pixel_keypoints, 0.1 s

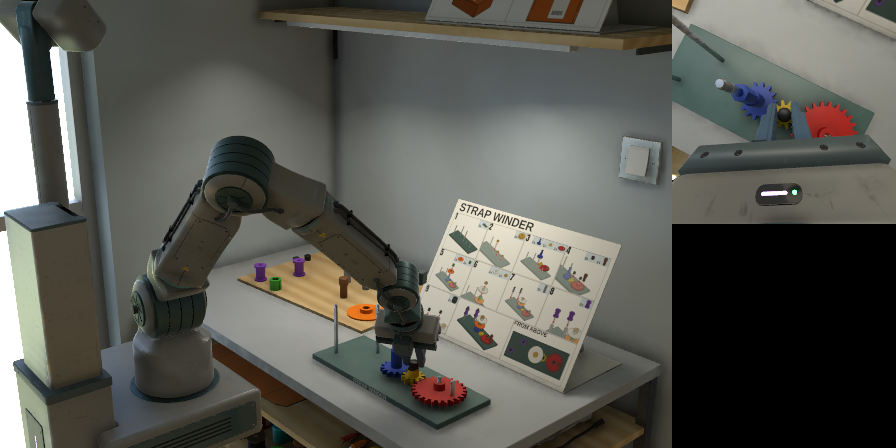R 147 255 1596, 19 67 72, 94 9 -33, 18. Base. Camera 793, -1 -95 -30

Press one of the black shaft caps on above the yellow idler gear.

R569653505572706503581708506 B500500500
